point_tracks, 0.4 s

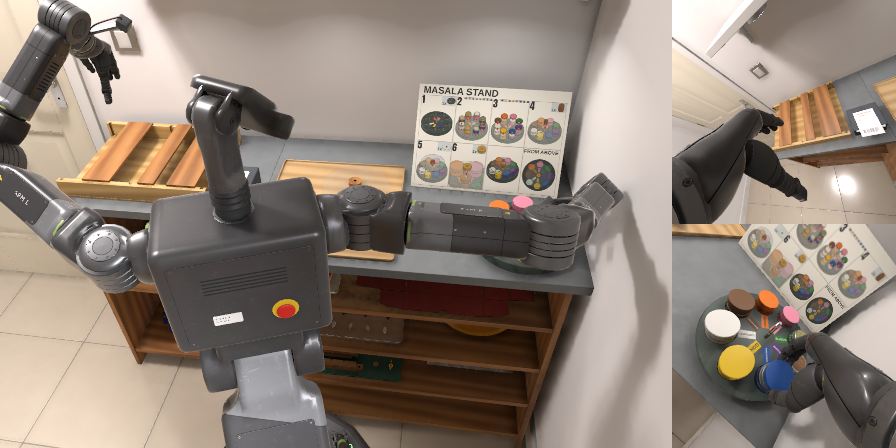R 545 28 1396, 5 79 62, -9 -61 79, 44, tips 15 16 125, 24 76 125, 6 76 125, -10 43 56, -22 42 51. L -510 -313 1281, 5 75 66, 18 65 -74, 96, tips 15 12 123, 21 -106 124, 4 -106 125, -13 -107 122, -28 -104 102. Base. Camera 1053, -5 -75 -66
0: (564.9, 194.6, 1.322)
1: (560.5, 242.5, 1.371)
2: (550.3, 226.2, 1.422)
3: (0.015, 0.016, 0.125)
4: (0.024, 0.076, 0.125)
5: (0.006, 0.076, 0.125)
6: (-0.010, 0.043, 0.056)
7: (-0.022, 0.042, 0.051)
10: (92.7, 33.9, 1.201)
11: (107.1, 97.5, 1.238)
12: (113.1, 73.6, 1.324)
13: (0.015, 0.012, 0.123)
14: (0.021, -0.106, 0.124)
15: (0.004, -0.106, 0.125)
16: (-0.013, -0.107, 0.122)
17: (-0.028, -0.104, 0.102)
base: (0.000, 0.000, 0.000)

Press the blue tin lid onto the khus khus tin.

0: (564.7, 195.2, 1.326)
1: (558.5, 241.1, 1.380)
2: (550.7, 228.6, 1.419)
3: (0.019, 0.058, 0.110)
4: (0.021, 0.051, 0.119)
5: (0.006, 0.056, 0.118)
6: (-0.010, 0.042, 0.056)
7: (-0.021, 0.041, 0.051)
10: (92.8, 33.9, 1.201)
11: (107.2, 97.5, 1.238)
12: (113.1, 73.6, 1.324)
